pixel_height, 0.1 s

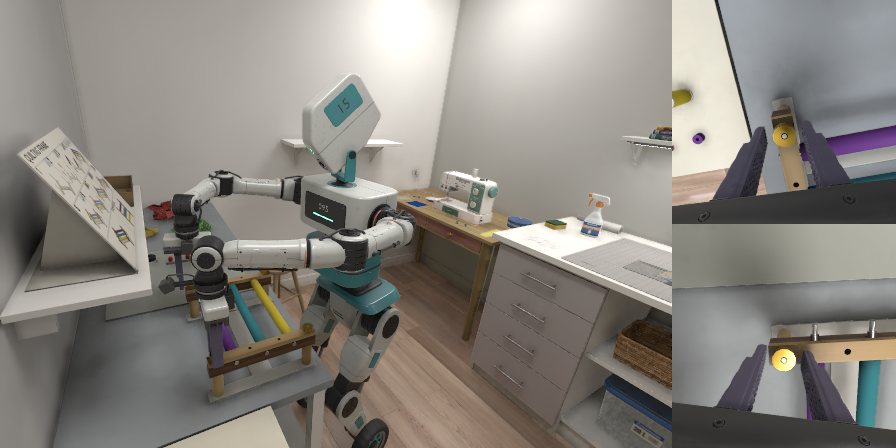R -413 577 926, 0 100 0, 95 0 32, 44. L -240 577 631, 0 100 0, -46 0 89, 44. Base. Camera 709, 2 35 94, 100 -7 0

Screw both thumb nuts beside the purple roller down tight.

R191283132500477500500 L214353132499477499500 B500500500
